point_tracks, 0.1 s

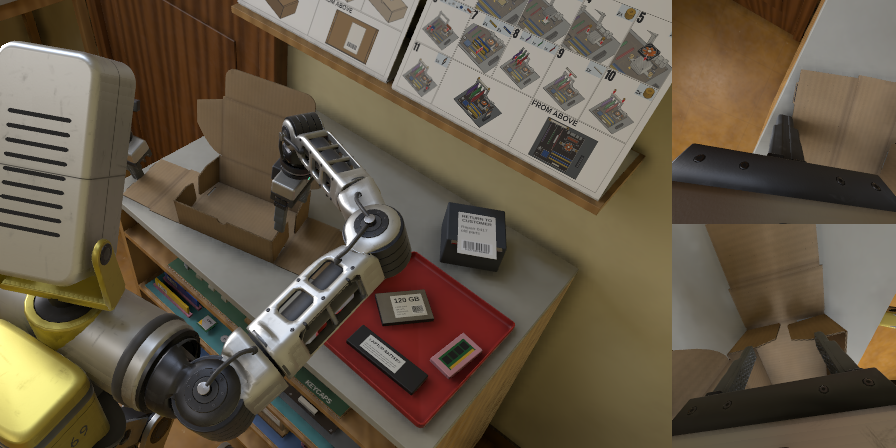R -89 -26 1184, -16 63 76, -43 64 -63, 83. L -444 -113 1329, 5 52 85, 87 39 -29, 0. Base. Camera 929, 7 -69 -72
0: (296.8, 167.1, 1.093)
1: (302.4, 193.9, 1.216)
2: (277.6, 226.4, 1.151)
10: (116.7, 137.7, 1.227)
11: (139.7, 173.9, 1.326)
12: (132.8, 170.6, 1.332)
base: (0.000, 0.000, 0.000)

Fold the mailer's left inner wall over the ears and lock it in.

0: (297.6, 173.7, 1.108)
1: (302.6, 200.5, 1.230)
2: (277.9, 232.7, 1.163)
10: (111.9, 135.8, 1.226)
11: (141.6, 172.1, 1.322)
12: (134.7, 169.9, 1.329)
base: (0.000, 0.000, -0.001)
